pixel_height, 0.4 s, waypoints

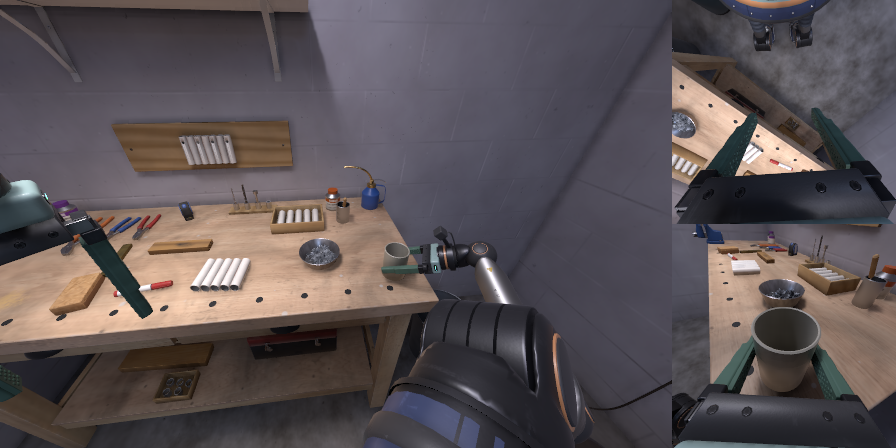R 153 453 483, -87 38 31, 35 3 94, 67. L -234 201 112, 0 100 0, -62 0 -78, 80. Camera 503, 0 56 83, 100 0 0

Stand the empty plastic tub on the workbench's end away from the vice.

R387261045500500499496
